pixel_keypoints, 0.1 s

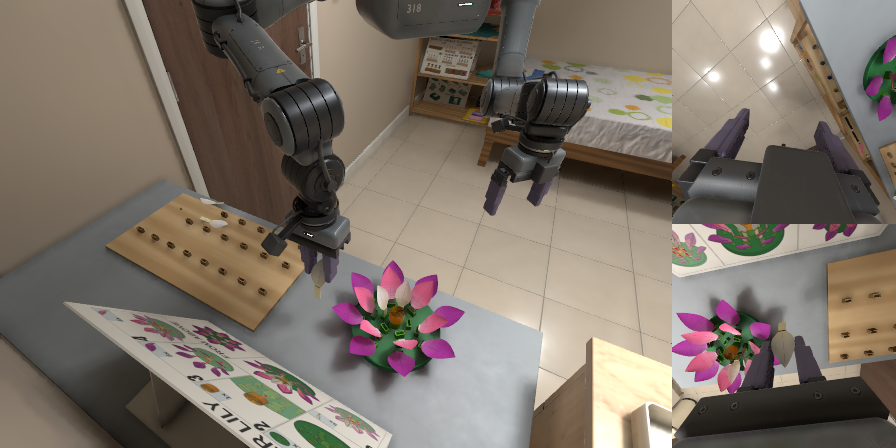R -27 80 594, 2 74 67, -87 -32 38, 31. L 363 -44 678, 2 74 67, -96 19 -18, 94. Base. Camera 1421, -2 -74 -67

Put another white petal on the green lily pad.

R479490502494572504473557500 L696389502649474502697459502 B532533501
